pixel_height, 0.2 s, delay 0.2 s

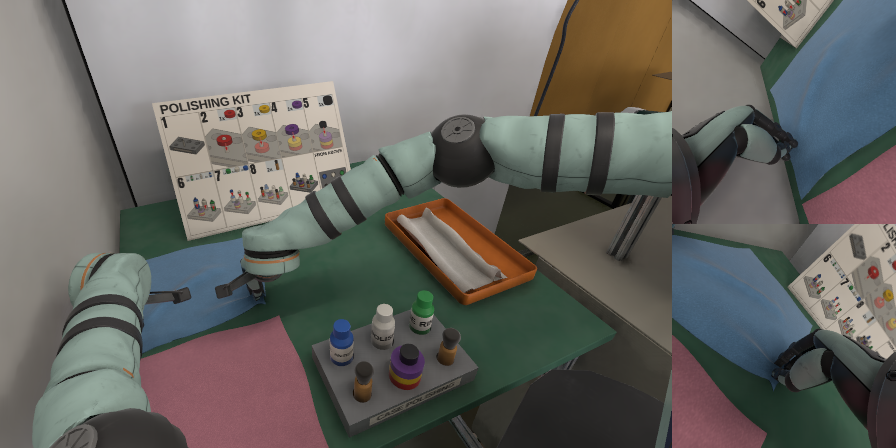R -145 520 507, 0 100 0, -44 0 90, 0, tips 15 37 102, 18 49 105, 3 44 105. L -332 510 426, -10 99 -4, 54 2 -84, 0, tips 12 -44 100, 20 -43 106, 4 -34 100. Base. Camera 532, 0 58 82, 100 0 0

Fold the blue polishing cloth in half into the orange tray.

R256294011500500500500t500512495i499488496m501495498 L137326023504504501540t499534502i500476501m498468504 B500500500
